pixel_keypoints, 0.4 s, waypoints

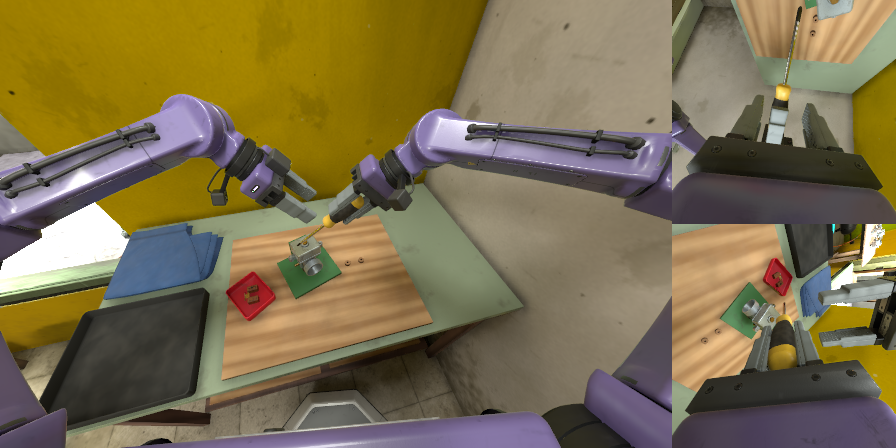R 11 -24 462, -69 51 51, -72 -43 -54, 30. L -56 -40 443, 68 47 57, -6 -73 68, 55. Base. Camera 642, 0 -67 -74

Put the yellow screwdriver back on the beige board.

R551427500507484483500477517 L429427541480462530479500534 B500500500
